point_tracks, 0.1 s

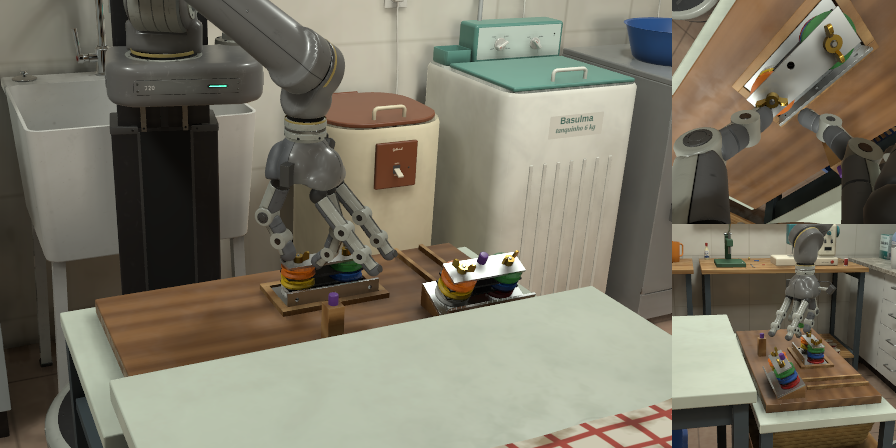R -50 40 1333, -3 93 37, 92 18 -36, 26, tips 0 -24 175, 30 124 157, 0 25 178, -30 124 158. Camera 1439, 3 -93 -37
0: (303.3, 173.1, 1.288)
1: (287.7, 247.0, 1.341)
2: (315.8, 252.8, 1.324)
3: (0.000, -0.024, 0.175)
4: (0.030, 0.124, 0.157)
5: (0.000, 0.025, 0.178)
6: (-0.030, 0.124, 0.158)

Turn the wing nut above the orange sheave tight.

0: (302.1, 171.4, 1.301)
1: (289.1, 245.0, 1.353)
2: (311.9, 249.8, 1.339)
3: (0.000, -0.021, 0.176)
5: (0.000, 0.020, 0.178)
6: (-0.030, 0.125, 0.157)
